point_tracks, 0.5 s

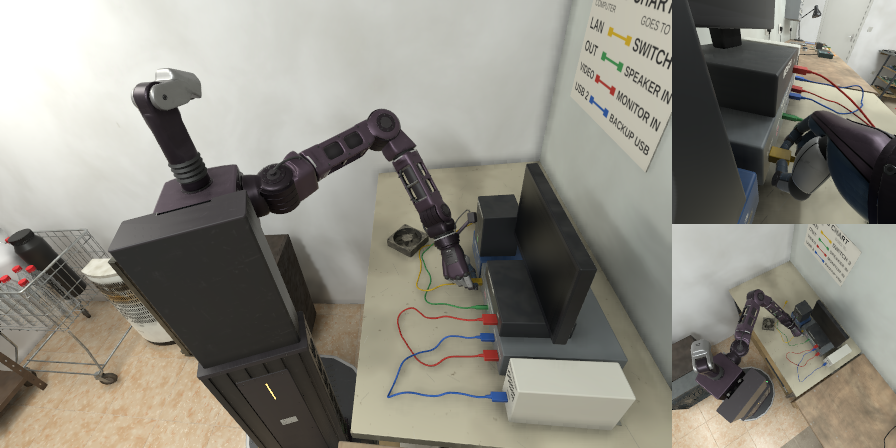R 355 151 876, 67 66 34, -28 65 -71, 4, tips 12 27 91, 15 49 94, 5 38 53, -8 36 47, -19 35 42. Base. Camera 1632, -18 -77 -62
0: (448.7, 252.8, 0.836)
1: (475.2, 279.1, 0.885)
2: (475.2, 286.5, 0.868)
3: (0.012, 0.027, 0.091)
4: (0.015, 0.049, 0.094)
5: (0.005, 0.038, 0.053)
6: (-0.008, 0.036, 0.047)
7: (-0.019, 0.035, 0.042)
base: (0.000, 0.000, 0.000)

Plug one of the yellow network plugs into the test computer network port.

0: (448.5, 252.9, 0.836)
1: (474.8, 278.4, 0.887)
2: (474.8, 287.4, 0.867)
3: (0.013, 0.022, 0.091)
4: (0.015, 0.054, 0.094)
6: (-0.009, 0.036, 0.047)
